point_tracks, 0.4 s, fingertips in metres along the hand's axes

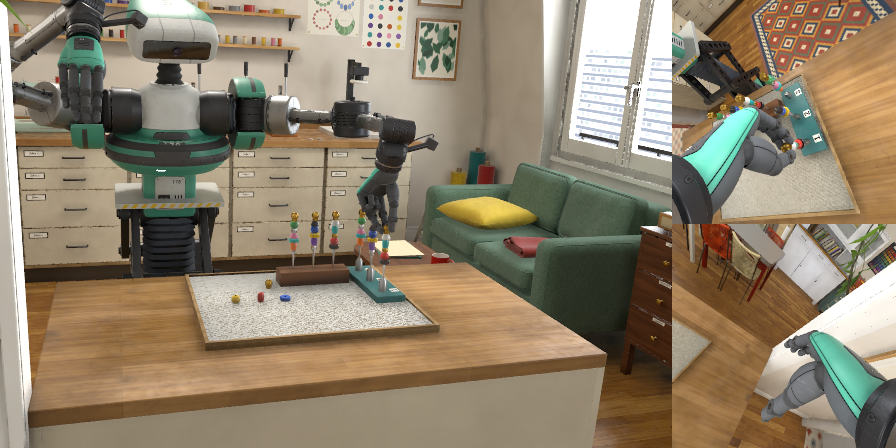R -442 -204 1264, -5 97 25, 30 25 -92, 96, tips 15 -12 123, 21 106 124, 4 106 125, -13 107 122, -28 104 102. L 114 7 1541, 12 99 -5, 49 -11 -86, 7, tips 18 -36 124, 24 -58 126, 5 -58 125, -10 -43 56, -22 -42 51. Base. Camera 563, 5 -97 -25
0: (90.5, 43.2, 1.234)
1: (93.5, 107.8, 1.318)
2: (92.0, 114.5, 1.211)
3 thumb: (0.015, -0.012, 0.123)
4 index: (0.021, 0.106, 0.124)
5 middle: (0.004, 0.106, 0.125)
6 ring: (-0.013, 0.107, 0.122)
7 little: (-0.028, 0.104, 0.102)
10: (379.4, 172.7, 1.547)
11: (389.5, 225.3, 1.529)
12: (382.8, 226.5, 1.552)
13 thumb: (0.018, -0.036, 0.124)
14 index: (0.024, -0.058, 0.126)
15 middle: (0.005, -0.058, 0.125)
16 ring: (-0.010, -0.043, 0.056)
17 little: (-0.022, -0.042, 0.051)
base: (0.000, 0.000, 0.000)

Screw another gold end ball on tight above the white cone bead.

0: (89.9, 43.0, 1.234)
1: (93.0, 107.6, 1.318)
2: (91.5, 114.4, 1.211)
10: (380.2, 171.8, 1.548)
11: (387.8, 224.7, 1.532)
12: (383.4, 225.5, 1.550)
13 thumb: (0.010, -0.049, 0.120)
14 index: (0.022, -0.048, 0.123)
15 middle: (0.006, -0.054, 0.123)
16 ring: (-0.011, -0.042, 0.056)
